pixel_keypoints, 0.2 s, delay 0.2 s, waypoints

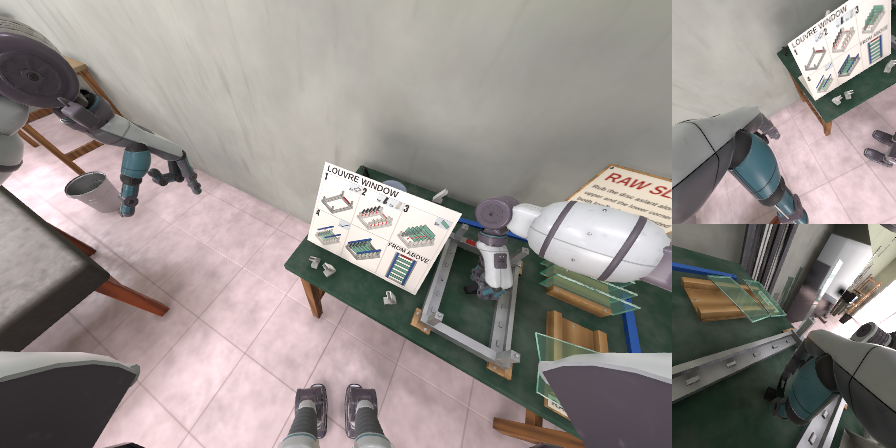R 443 192 695, 0 58 81, -1 81 -58, 20, tips 23 29 153, 23 85 155, 9 55 84. L -370 -58 488, -20 83 52, -43 40 -80, 85, tips 22 14 152, 22 -130 153, 9 -54 93. Base. Head 0 54. Camera 728, 0 -58 -81

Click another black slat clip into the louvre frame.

R663566499639583495643598503t499501500i499502500m500500509 L318375499303471499353448499t500500500i500500500m500500500 B500500500
